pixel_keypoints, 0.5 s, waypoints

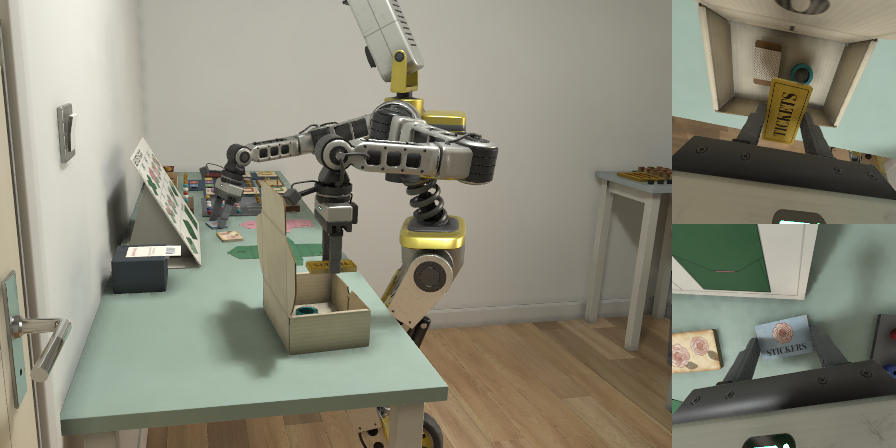R -355 -9 1954, -33 94 7, -47 -23 85, 69. L -9 72 1230, -3 97 25, -23 -25 94, 47. Base. Camera 497, 3 -97 -25

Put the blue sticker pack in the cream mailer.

R394393489385454491377446487 L502471475495559473505574477 B500500500
